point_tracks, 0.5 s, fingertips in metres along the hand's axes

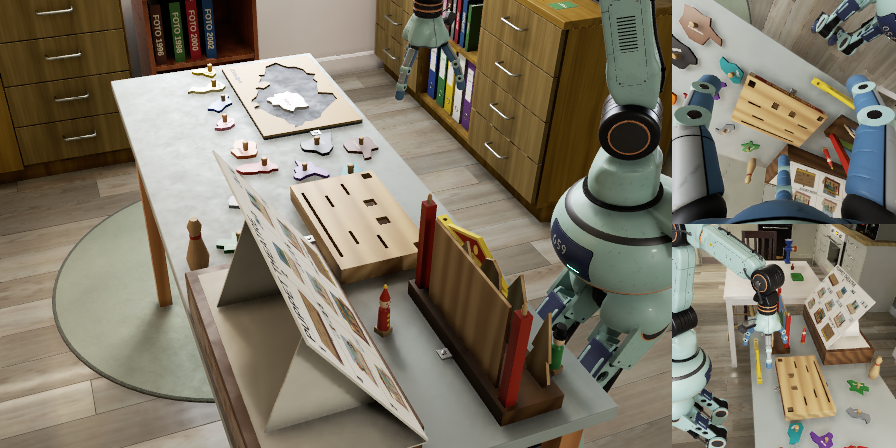R 185 -306 1686, -1 82 58, 35 54 -76, 142, tips 0 -82 147, 71 41 147, -71 41 147. Base. Camera 1878, 1 -82 -58
0: (425.4, 26.3, 1.617)
1: (405.5, 65.3, 1.748)
2: (438.3, 95.9, 1.624)
3 thumb: (0.000, -0.082, 0.147)
4 index: (0.071, 0.041, 0.147)
5 middle: (-0.071, 0.041, 0.147)
base: (0.000, 0.000, 0.000)

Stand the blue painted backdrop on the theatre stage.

0: (433.3, 42.9, 1.550)
1: (417.7, 84.9, 1.670)
2: (440.3, 112.2, 1.569)
3 thumb: (0.000, -0.064, 0.147)
4 index: (0.052, 0.030, 0.147)
5 middle: (-0.052, 0.030, 0.147)
